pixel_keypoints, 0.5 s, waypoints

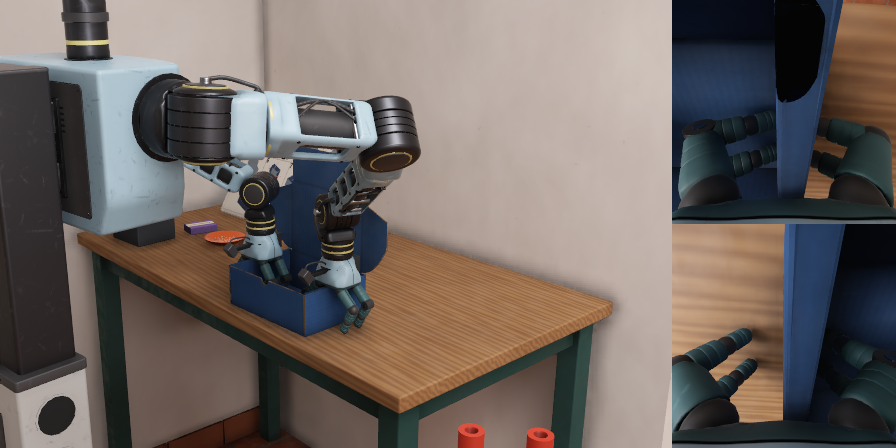R 2 186 1535, -1 96 29, -70 -21 68, 61, tips 19 -38 120, 19 39 120, -19 38 120, -19 -37 120. L -151 144 1690, 1 96 28, -69 -20 69, 6, tips 19 13 106, 19 -9 106, -19 -9 106, -19 13 107. Base. Camera 611, 0 -96 -28

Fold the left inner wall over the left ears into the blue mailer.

R500559501516658499484639502t500500500i500503501m500498500r500500500 L425528502423607501429611503t500500501i500500500m500501500r500498499 B500500500
